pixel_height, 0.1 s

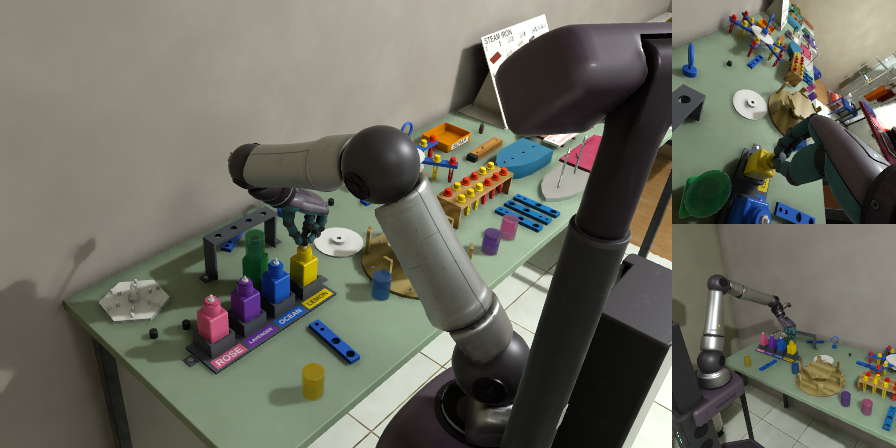R -25 740 1044, 5 100 1, 79 -5 61, 4, tips 16 36 124, 23 54 125, 6 57 125, -10 43 56, -22 41 51. Base. Camera 880, 3 56 83, 100 -5 0

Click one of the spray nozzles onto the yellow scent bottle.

R303240131500500500496t503525489i497489495m499487493r500500500l500500500 B500500500
